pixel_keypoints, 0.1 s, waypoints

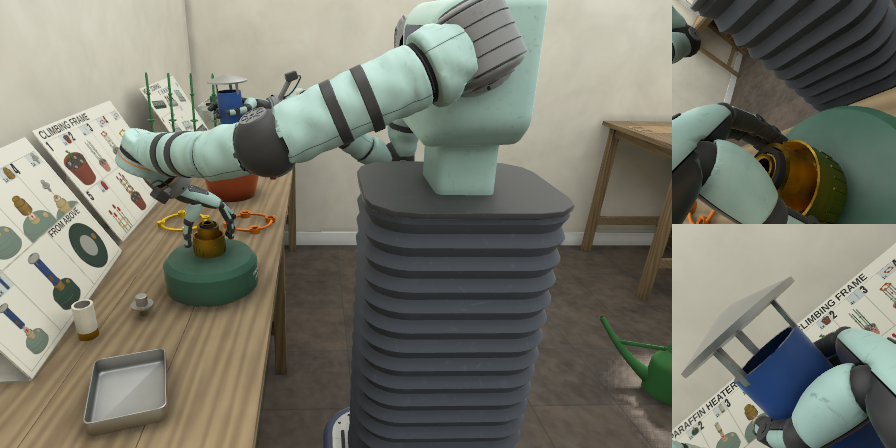R -240 -238 1005, -47 38 -80, -89 -20 42, 22, tips 12 21 103, 17 65 107, 3 47 105. L -244 26 921, -3 92 40, -83 20 -52, 70, tips 12 2 104, 18 -80 105, 4 -81 106. Base. Camera 495, 2 -92 -39

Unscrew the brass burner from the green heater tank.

R420316501391331504382329497t500520495i500497500m502485492 L368431500353526503392512498t500495500i500505500m500505500 B501500499
